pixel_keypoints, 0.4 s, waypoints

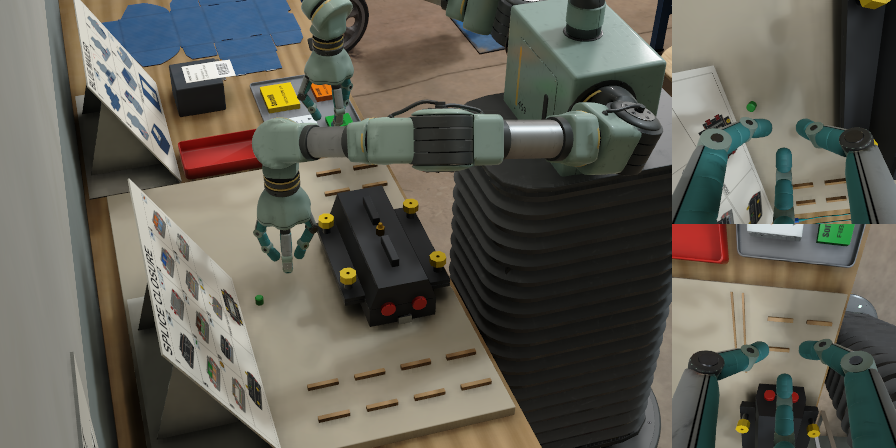R -11 -218 2072, 3 78 62, 99 9 -15, 36, tips 0 -26 146, 23 13 146, -22 14 147. L -85 57 1804, 2 79 61, 83 -36 43, 30, tips 0 23 147, 19 -11 147, -20 -12 146. Base. Camera 1291, -2 -78 -62

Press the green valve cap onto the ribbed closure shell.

R492258500479335500509338500t500500500i500499500m500500500 L416503514432571517409594512t500500500i500500500m500500500 B500500500
